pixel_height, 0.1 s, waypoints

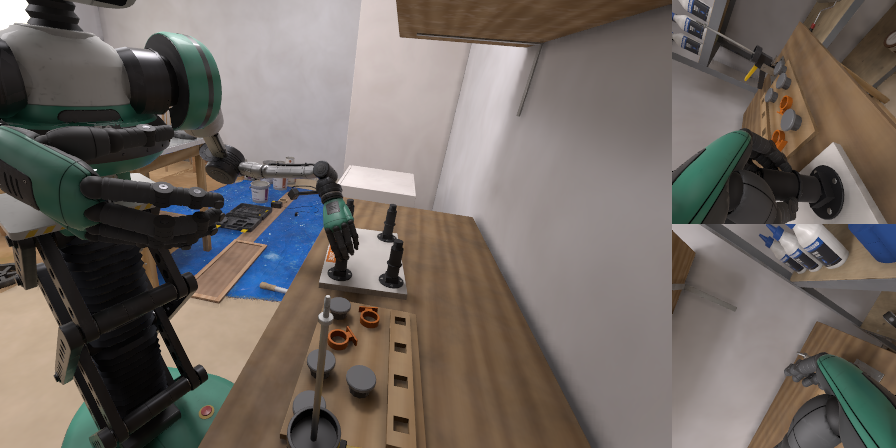R -140 92 303, 72 2 69, 63 38 -67, 96, tips 15 -12 123, 21 106 124, 4 106 125, -13 107 122, -28 104 102. L 52 416 732, 38 92 -9, 1 9 100, 25, tips 12 -29 123, 21 -68 125, 3 -68 125, -12 -63 122, -28 -64 109. Base. Camera 503, 4 42 91, 100 -9 0

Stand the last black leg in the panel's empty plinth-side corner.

R187167410499500500500 L341254079500501501485t502492498i500504499m501504499r500500500l500500500 B500500499
